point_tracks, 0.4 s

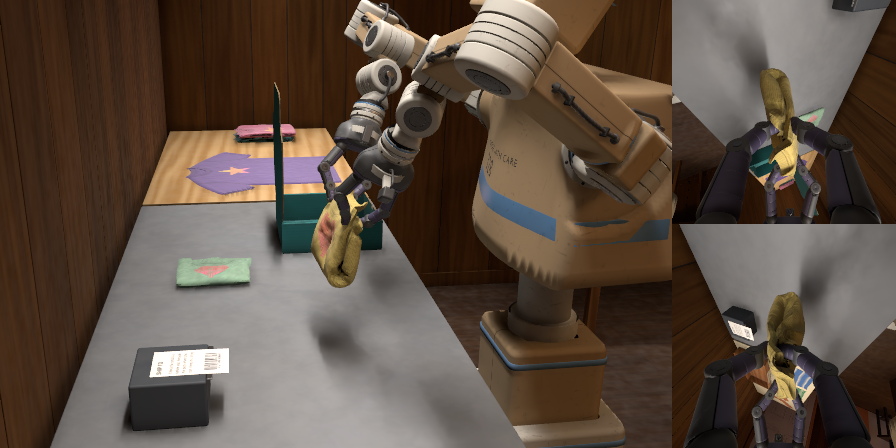R 11 -45 1333, -29 94 -18, 92 32 24, 2, tips 0 -19 145, 0 -1 144. L 30 -7 1217, -39 68 62, -92 -32 -24, 1, tips 0 12 146, 0 -6 147. Base. Camera 628, 0 -95 -32
0: (360.1, 136.1, 1.354)
1: (335.8, 196.0, 1.330)
2: (346.9, 200.0, 1.335)
3: (0.000, -0.019, 0.145)
4: (0.000, -0.001, 0.144)
10: (385.3, 165.5, 1.143)
11: (347.3, 216.9, 1.214)
12: (359.1, 221.0, 1.219)
13: (0.000, 0.012, 0.146)
14: (0.000, -0.006, 0.147)
base: (0.000, 0.000, 0.000)

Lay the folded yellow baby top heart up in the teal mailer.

0: (360.2, 135.4, 1.356)
1: (336.3, 195.3, 1.332)
2: (346.5, 199.0, 1.337)
3: (0.000, 0.006, 0.132)
4: (0.000, -0.033, 0.119)
10: (385.4, 164.8, 1.145)
11: (347.7, 216.3, 1.217)
12: (358.9, 220.2, 1.221)
13: (0.000, -0.003, 0.140)
14: (0.000, 0.015, 0.136)
base: (-0.008, -0.056, 0.000)
